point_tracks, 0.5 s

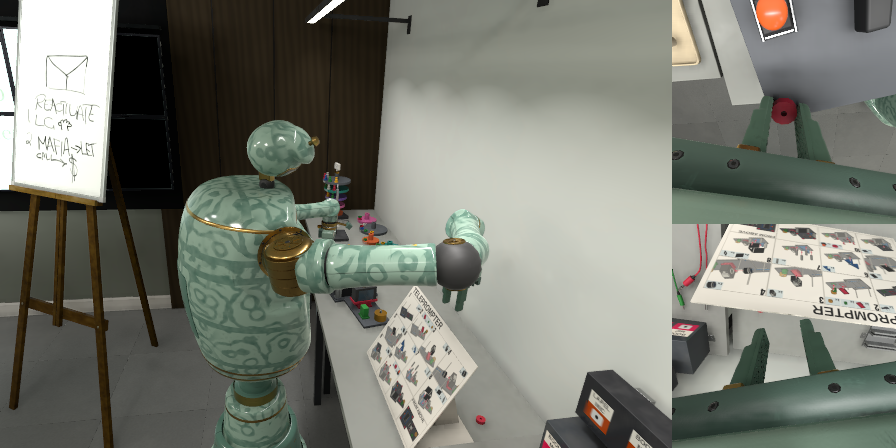R 306 205 1103, -5 94 35, -52 -32 79, 34. L -34 130 1854, -4 94 35, -14 34 -93, 25. Base. Camera 919, 4 -94 -35
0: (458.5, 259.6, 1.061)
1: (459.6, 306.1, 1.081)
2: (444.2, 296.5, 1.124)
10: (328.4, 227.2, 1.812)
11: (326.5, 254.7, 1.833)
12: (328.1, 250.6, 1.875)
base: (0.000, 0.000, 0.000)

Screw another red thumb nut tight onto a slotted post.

0: (458.5, 259.6, 1.062)
1: (459.6, 306.1, 1.082)
2: (444.2, 296.5, 1.125)
10: (328.2, 227.3, 1.813)
11: (323.7, 253.1, 1.849)
12: (330.7, 252.3, 1.860)
